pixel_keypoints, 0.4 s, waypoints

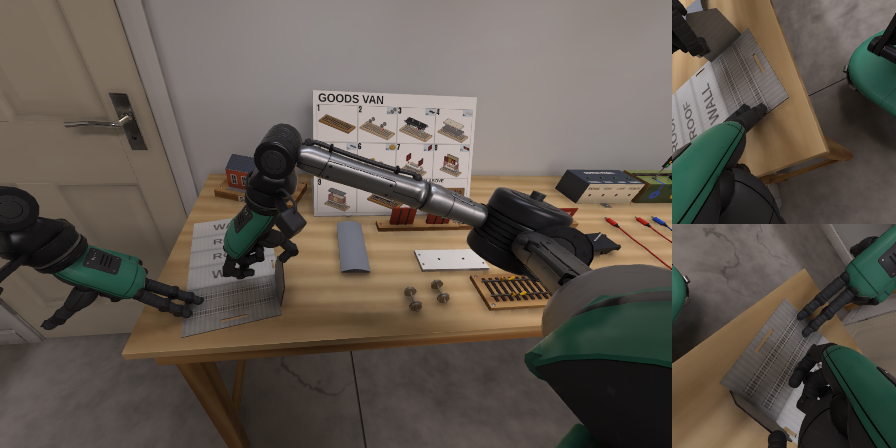R -116 77 488, 24 61 76, -92 40 -4, 29, tips 16 16 107, 16 77 107, 6 44 74, -10 40 66, -21 39 59. L -348 153 443, -36 78 51, -87 -9 -49, 96, tips 17 30 115, 27 -144 96, 5 -161 91, -8 -30 78, -19 -32 73. Base. Camera 435, 7 -78 -63

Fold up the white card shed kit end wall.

R358531503421570496401589507t500503499i500500500m500500500r500500500l501500500 L287572529233652508323648515t500500500i500497495m499509512r499500501l502500500 B500500500
